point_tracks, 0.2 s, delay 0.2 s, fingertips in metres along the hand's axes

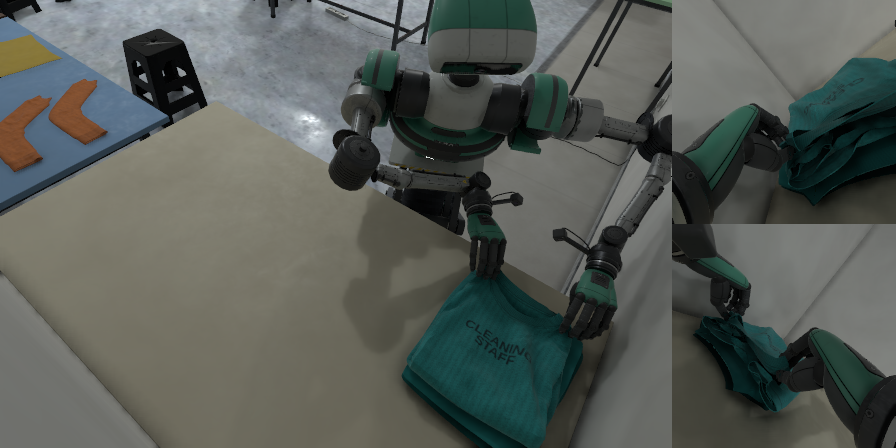R 353 112 954, -5 99 11, 2 11 -99, 0, tips 13 40 124, 21 54 126, 4 55 126, -12 52 122, -28 54 109. L 485 218 872, -35 91 23, 41 -7 91, 6, tips 16 -37 123, 22 -58 125, 4 -58 125, -13 -58 121, -28 -59 109. Base. Camera 852, 5 -66 -75
0: (493.7, 219.8, 0.941)
1: (487.1, 270.7, 0.964)
2: (490.5, 272.7, 0.944)
3 thumb: (0.013, 0.040, 0.124)
4 index: (0.021, 0.054, 0.126)
5 middle: (0.004, 0.055, 0.126)
6 ring: (-0.012, 0.052, 0.122)
7 little: (-0.028, 0.054, 0.109)
10: (593.8, 276.7, 0.845)
11: (565.1, 325.1, 0.884)
12: (566.2, 328.7, 0.861)
13 thumb: (0.016, -0.037, 0.123)
14 index: (0.022, -0.058, 0.125)
15 middle: (0.004, -0.058, 0.125)
16 ring: (-0.013, -0.058, 0.121)
17 little: (-0.028, -0.059, 0.109)
base: (0.000, 0.000, 0.000)

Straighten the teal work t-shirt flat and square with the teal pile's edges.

0: (495.2, 218.3, 0.936)
1: (485.7, 268.2, 0.972)
2: (493.8, 272.8, 0.925)
3 thumb: (0.015, 0.024, 0.124)
4 index: (0.021, 0.070, 0.125)
5 middle: (0.004, 0.069, 0.125)
6 ring: (-0.012, 0.067, 0.122)
7 little: (-0.028, 0.069, 0.109)
10: (595.1, 275.7, 0.841)
11: (565.4, 322.6, 0.891)
12: (567.5, 329.6, 0.845)
13 thumb: (0.014, -0.023, 0.124)
14 index: (0.021, -0.070, 0.125)
15 middle: (0.004, -0.069, 0.125)
16 ring: (-0.013, -0.070, 0.121)
17 little: (-0.028, -0.072, 0.109)
